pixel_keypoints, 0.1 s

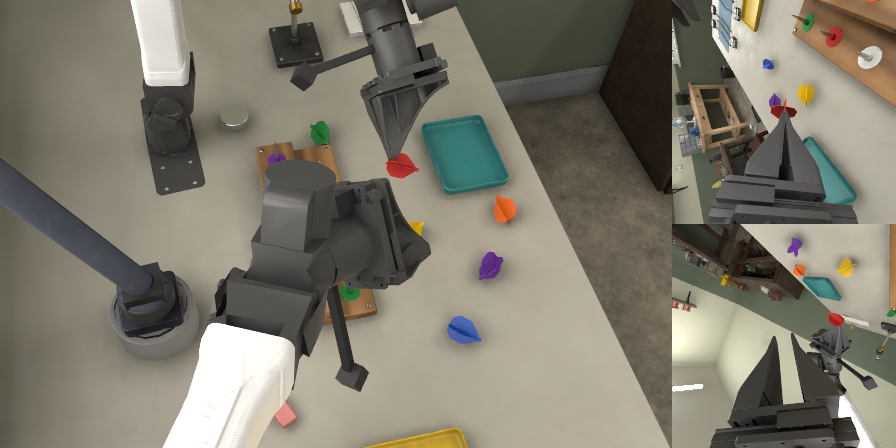R 81 29 750, 64 -32 70, -73 3 68, 18. L 69 -93 912, 31 95 7, -29 3 96, 0. Camera 810, 0 -58 -82

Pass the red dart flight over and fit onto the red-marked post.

R495598514579513508552518509 L530240473554384471562379471
